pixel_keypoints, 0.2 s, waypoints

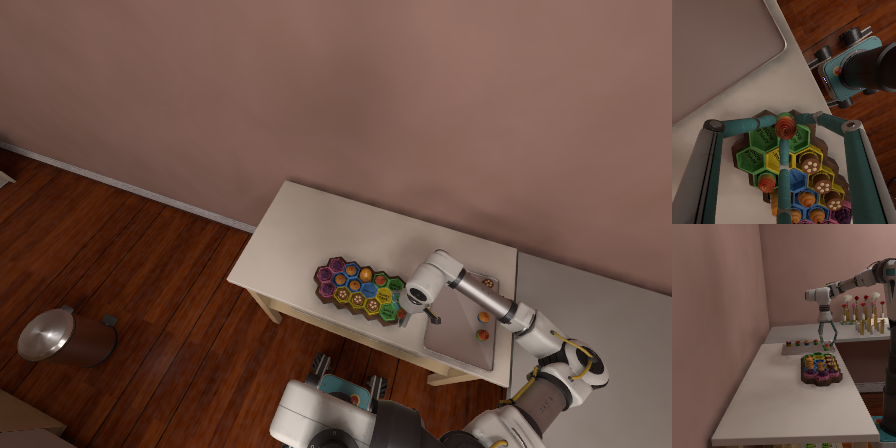R 229 305 991, 1 52 85, -99 14 -8, 32, tips 0 -21 199, 20 12 199, -20 12 199. Base. Camera 1087, -1 -52 -85

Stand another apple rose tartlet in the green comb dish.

R558611531557625527546627529t500504499i495498499m506496498 B500499500
